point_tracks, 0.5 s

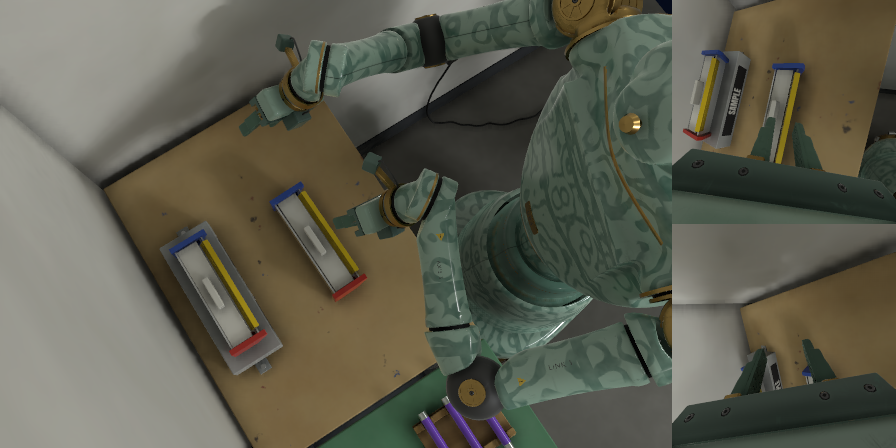R -132 -174 1253, -56 29 78, 69 -35 63, 50. L 20 -9 1265, -60 14 79, 71 -35 61, 25. Base. Camera 2206, -1 -22 -97
0: (294.4, 92.9, 1.160)
1: (243.0, 128.2, 1.231)
2: (274.0, 117.7, 1.275)
10: (391.9, 206.9, 1.171)
11: (355.3, 213.6, 1.279)
12: (337.2, 222.5, 1.251)
base: (0.000, 0.000, 0.000)

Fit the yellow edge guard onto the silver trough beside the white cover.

0: (294.4, 93.0, 1.160)
1: (243.0, 128.2, 1.231)
2: (273.9, 117.7, 1.276)
10: (401.4, 201.5, 1.135)
11: (363.3, 209.1, 1.244)
12: (344.8, 218.2, 1.216)
